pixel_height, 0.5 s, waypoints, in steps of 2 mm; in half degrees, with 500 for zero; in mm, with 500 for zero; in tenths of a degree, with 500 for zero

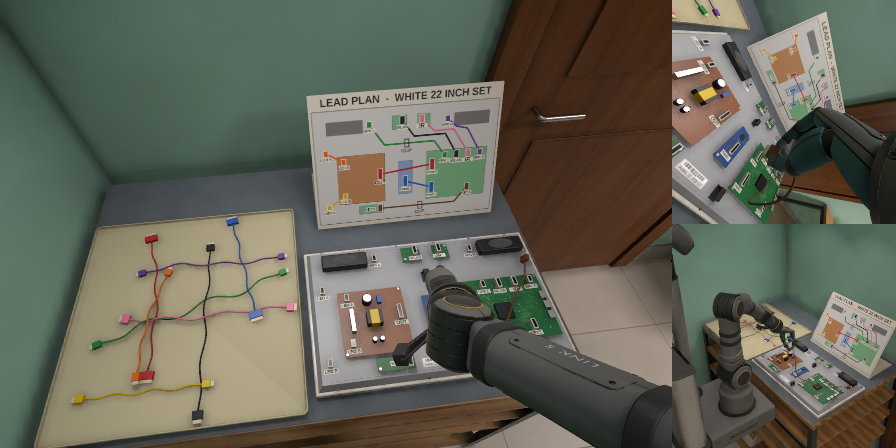R 174 576 265, 37 93 6, -12 -1 99, 6, tips 13 26 104, 13 51 105, 6 37 52. Base. Camera 1601, 0 81 59, 100 0 0

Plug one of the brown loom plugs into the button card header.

R416342479506499455494t501513496i502487496m500500501 B500500500
